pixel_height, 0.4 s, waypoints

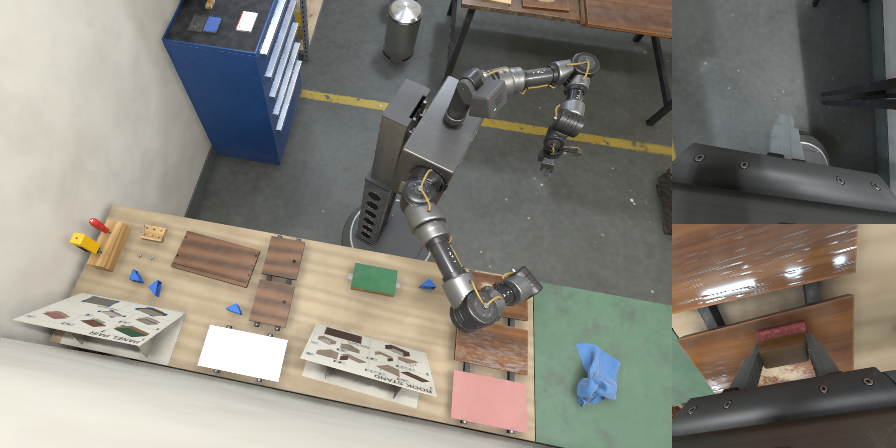R 591 1451 317, 1 100 0, -98 1 18, 56. L 887 1376 832, 29 94 -17, -51 0 -86, 0. Base. Camera 1518, 1 92 40, 100 -1 0

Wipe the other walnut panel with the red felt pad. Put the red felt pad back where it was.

R478292062500500501491 L547172142500500500501 B500500500
